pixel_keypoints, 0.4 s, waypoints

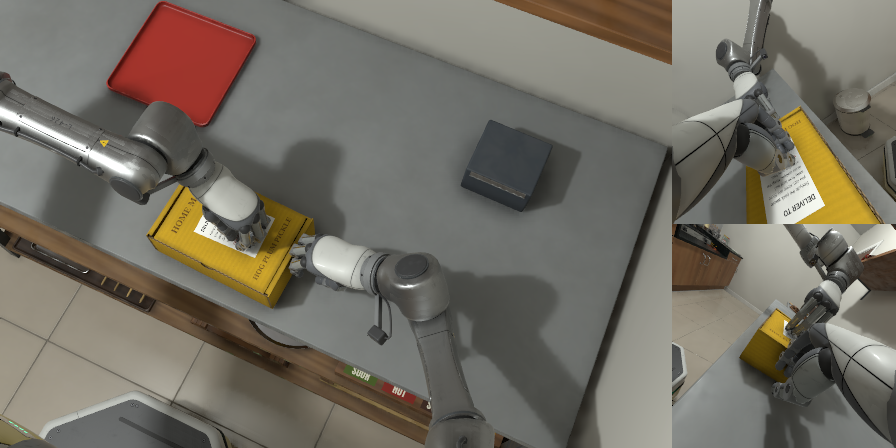R -41 83 1262, -30 20 93, -83 -54 -16, 19, tips 16 32 134, 25 69 135, 6 66 134, -12 69 131. L -162 22 1242, -1 45 89, -88 -42 21, 5, tips 17 -40 135, 25 -61 135, 7 -61 136, -11 -61 132. Base. Camera 1253, -1 -37 -93

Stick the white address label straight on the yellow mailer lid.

R494554501484582501462561501t500499500i500500500m501504501 L366415509369466509384477508t500500500i500500500m500499501 B500500500
